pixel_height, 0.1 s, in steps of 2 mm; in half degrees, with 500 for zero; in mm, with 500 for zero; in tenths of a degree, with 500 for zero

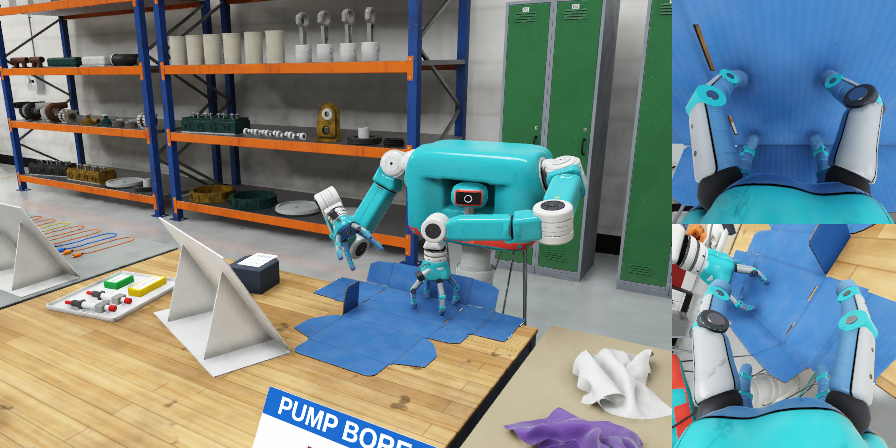R 62 542 1655, 45 59 -68, -33 81 48, 126, tips 0 -73 123, 72 0 123, 0 73 123, -72 0 123. L 255 639 1495, 0 100 0, -99 0 -16, 98, tips 0 55 123, 56 0 123, 0 -56 123, -56 0 123. Base. Camera 1454, -1 26 96, 100 2 0

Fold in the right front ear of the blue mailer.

R366251450497505498500t500501501m500500500r500500500 L434305403501500499499t500500500i501500500m500499499r494500500 B500500500
